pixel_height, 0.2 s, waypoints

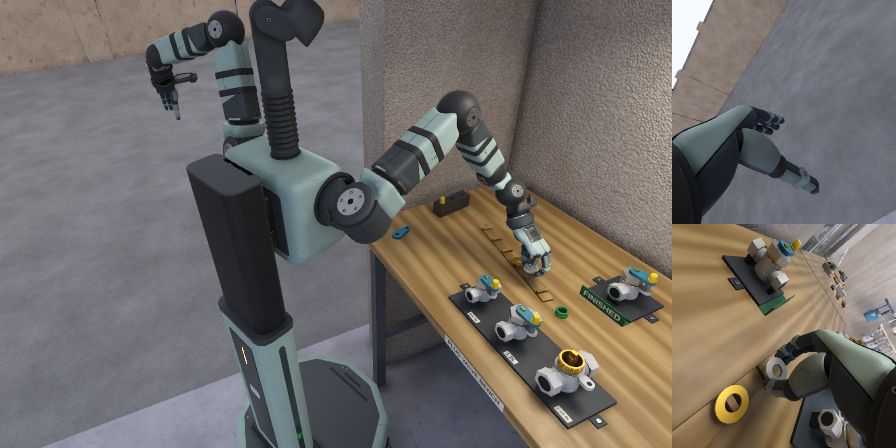R 449 767 840, 1 100 -1, 46 -1 -89, 29, tips 13 18 104, 20 59 105, 6 61 105, -8 34 51. L -549 491 1354, -2 100 2, 41 2 -91, 81, tips 13 10 103, 18 -89 104, 3 -89 105, -11 -90 102. Base. Camera 810, -4 58 81, 100 7 0

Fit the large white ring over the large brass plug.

R532263053500500500485t500508499i500497500m500496499r500500499 L175111319500500500500 B500500500
